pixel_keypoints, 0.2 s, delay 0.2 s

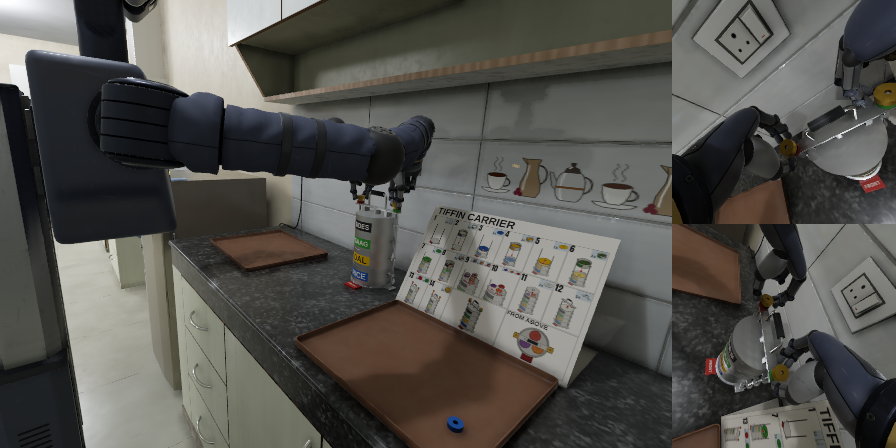R 173 -60 962, -4 97 23, -4 -23 97, 28, tips 14 25 124, 24 69 126, 6 68 125, -10 40 65, -22 39 57. L 77 -92 1082, -4 97 23, -75 13 -64, 28, tips 15 -26 125, 24 -68 126, 6 -68 125, -10 -41 62, -22 -39 57. Base. Camera 426, 4 -97 -23

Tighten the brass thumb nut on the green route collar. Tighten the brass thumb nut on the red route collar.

R563403500563470496557465504t500499500i500500500r500500502l500500502 L526399500524456497524454503t500500500i500501500m500501500r500500503l501499501 B500500500
